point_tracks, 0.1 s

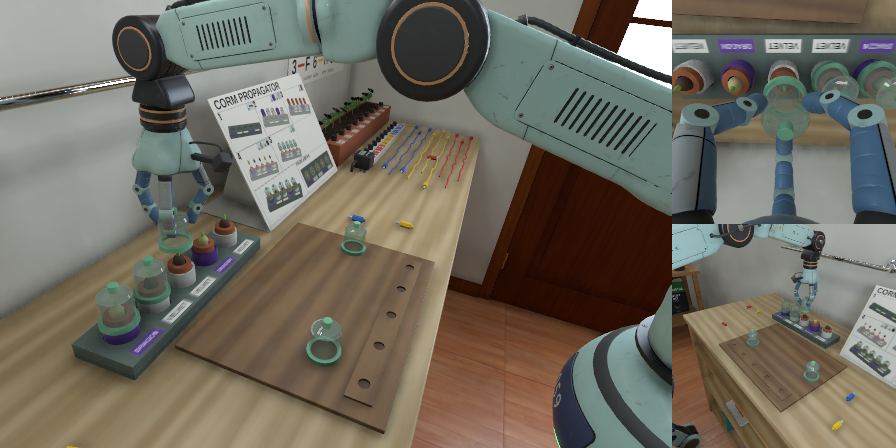R -252 -7 642, -10 86 49, -74 26 -62, 39, tips 0 -26 146, 24 14 146, -25 15 146. Base. Camera 481, 11 -86 -49
0: (165.7, 145.3, 0.583)
1: (191.6, 214.0, 0.660)
2: (154.5, 223.7, 0.624)
3: (0.000, -0.026, 0.146)
4: (0.024, 0.014, 0.146)
5: (-0.025, 0.015, 0.146)
base: (0.000, 0.000, 0.000)

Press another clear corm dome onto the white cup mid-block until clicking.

0: (166.0, 144.9, 0.582)
1: (187.1, 214.9, 0.655)
2: (159.7, 222.1, 0.628)
3: (0.000, -0.015, 0.142)
4: (0.009, 0.006, 0.140)
5: (-0.011, 0.007, 0.141)
